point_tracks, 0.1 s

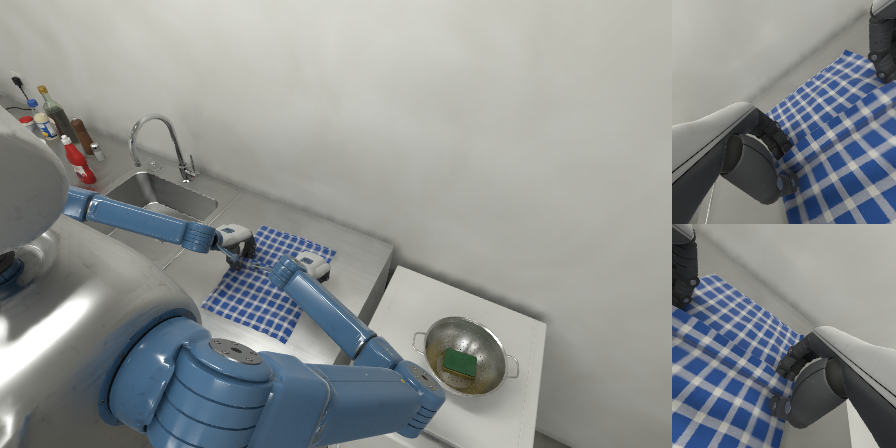R -105 208 1277, -3 67 74, 42 -66 62, 30, tips 21 36 176, 33 86 178, 9 89 178, -14 57 94, -30 56 85. L -332 129 1343, -2 68 73, -41 66 -62, 32, tips 20 -36 176, 34 -89 178, 9 -89 178, -14 -57 94, -31 -56 85. Camera 1149, 3 -69 -72
0: (303.0, 263.2, 1.189)
1: (300.6, 289.8, 1.262)
2: (307.5, 278.6, 1.293)
3: (0.021, 0.036, 0.176)
4: (0.033, 0.086, 0.178)
5: (0.009, 0.089, 0.178)
6: (-0.014, 0.057, 0.094)
7: (-0.030, 0.056, 0.085)
10: (236.3, 237.3, 1.255)
11: (238.0, 264.6, 1.327)
12: (246.4, 254.0, 1.359)
13: (0.020, -0.036, 0.176)
14: (0.034, -0.089, 0.178)
15: (0.009, -0.089, 0.178)
16: (-0.014, -0.057, 0.094)
17: (-0.031, -0.056, 0.085)

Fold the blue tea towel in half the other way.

0: (302.7, 265.9, 1.191)
1: (301.1, 291.2, 1.267)
2: (307.0, 281.6, 1.294)
3: (0.021, 0.039, 0.177)
4: (0.033, 0.080, 0.178)
5: (0.009, 0.084, 0.178)
6: (-0.014, 0.057, 0.093)
7: (-0.030, 0.055, 0.085)
10: (235.7, 240.4, 1.259)
11: (238.0, 266.5, 1.333)
12: (244.9, 257.6, 1.360)
13: (0.022, -0.040, 0.177)
14: (0.034, -0.082, 0.178)
15: (0.009, -0.084, 0.178)
17: (-0.030, -0.056, 0.085)
